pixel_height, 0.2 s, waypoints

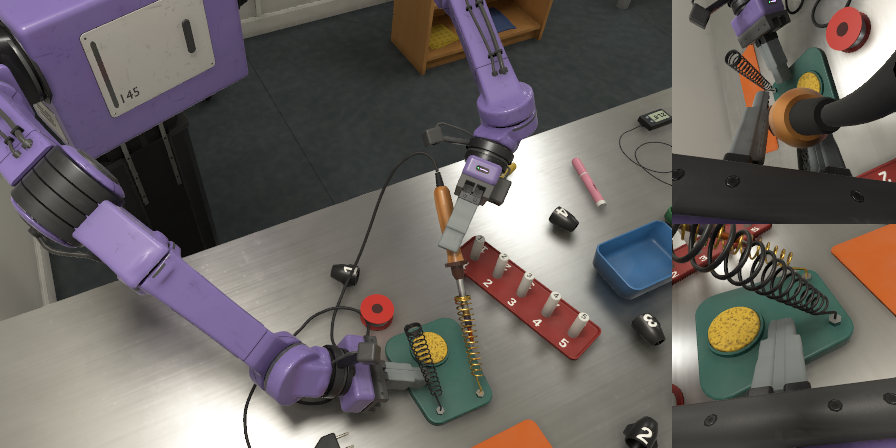R 114 790 342, 89 44 12, 14 -1 -99, 0. L 163 670 499, -41 57 -72, 16 82 55, 27. Base. Camera 822, -1 78 62, 100 1 0

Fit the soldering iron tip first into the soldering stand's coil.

R416379025500500502500 L443209177500501501473 B500500500
